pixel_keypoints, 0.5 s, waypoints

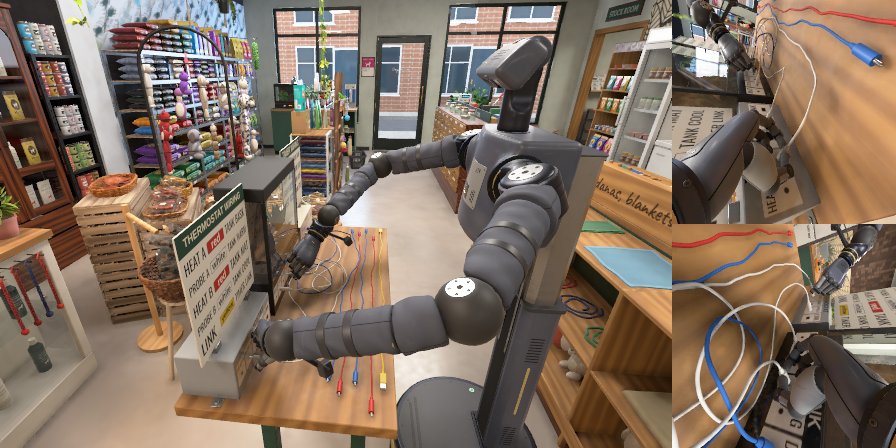R -134 166 1088, -58 72 38, -8 41 -91, 1, tips 18 35 106, 19 58 108, 6 45 63, -11 43 55, -22 42 50. L -172 311 772, -56 72 41, -14 41 -90, 1, tips 17 -35 107, 19 -57 108, 7 -45 62, -10 -43 56, -22 -42 51. Base. Camera 1526, 0 -91 -41

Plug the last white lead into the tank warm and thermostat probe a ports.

R477539504455573498455576506t500513493i502488493m500500500r500501499l500500500 L450658503419703506421695498t502482490i502515490m500500500r500500500l500500500 B500500500
